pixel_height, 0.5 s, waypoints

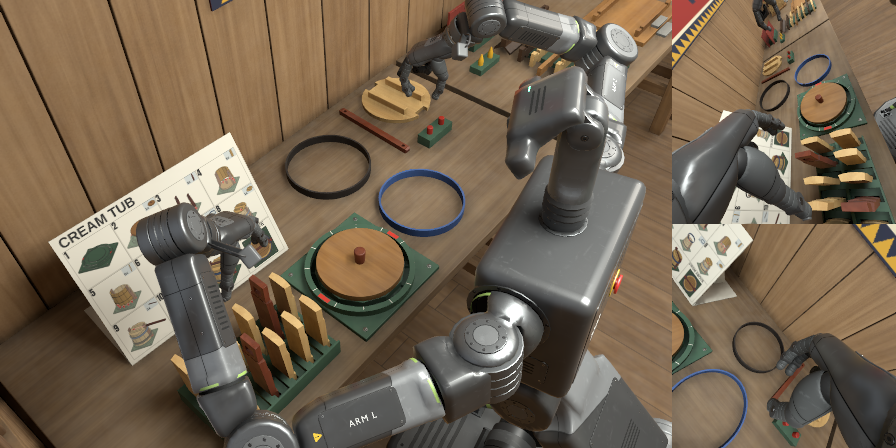R 151 844 1127, 0 100 0, -92 0 38, 40, tips 15 20 124, 24 74 126, 6 74 125, -10 40 66, -22 39 59. L -183 824 652, 1 100 3, -38 3 -92, 96, tips 15 12 123, 23 -105 124, 6 -106 125, -10 -40 66, -21 -39 59. Base. Camera 1146, -3 74 67, 100 4 0

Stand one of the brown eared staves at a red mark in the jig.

R422090302500500500500t500499500r500500500l501500500 L254268253500537501462t500477501i501527501m500523500r500500500l500500500 B500500500
